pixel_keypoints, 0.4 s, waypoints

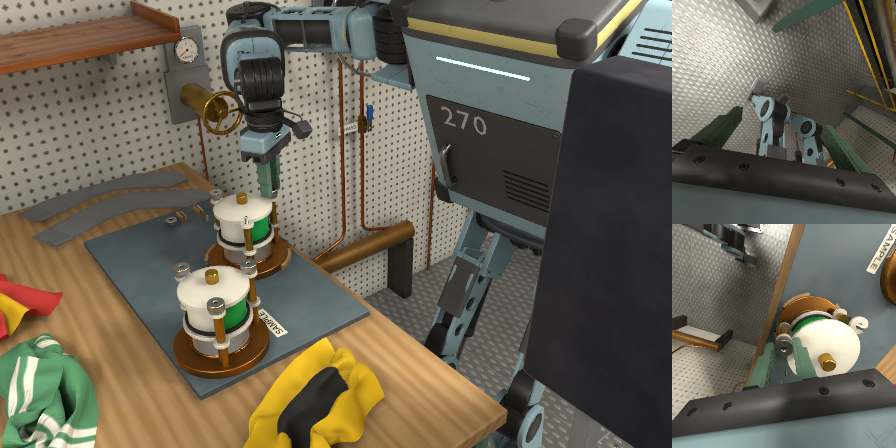R -123 -70 1184, 2 86 51, -35 48 -80, 24. L 389 253 1082, -24 75 62, -88 -43 18, 110. Base. Camera 1487, -3 -86 -51

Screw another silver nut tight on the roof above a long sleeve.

R429354499444442488425446511 L758651500 B500500500
